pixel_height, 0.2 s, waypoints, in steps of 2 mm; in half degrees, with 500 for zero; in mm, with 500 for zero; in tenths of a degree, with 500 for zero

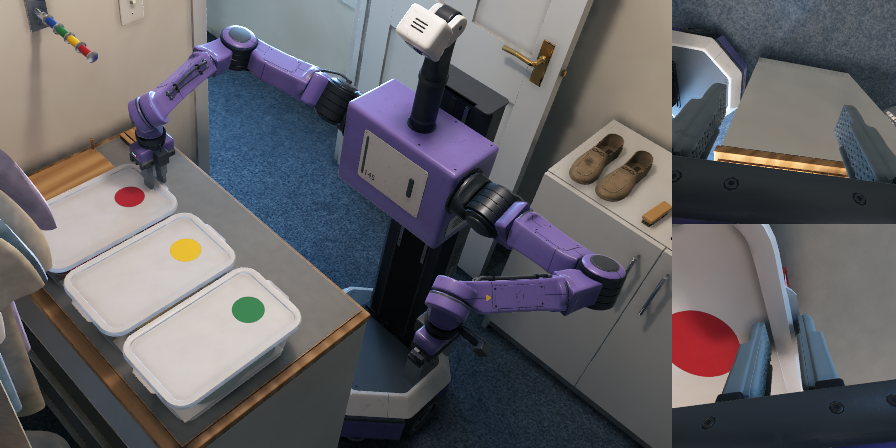R -308 1263 1315, 0 100 0, 71 0 71, 26. L 319 1224 809, 0 100 0, -71 0 -70, 94. Base. Camera 2204, 8 72 69, 99 -11 0

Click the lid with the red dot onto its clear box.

R150176477500500501474 L427361490 B500500500
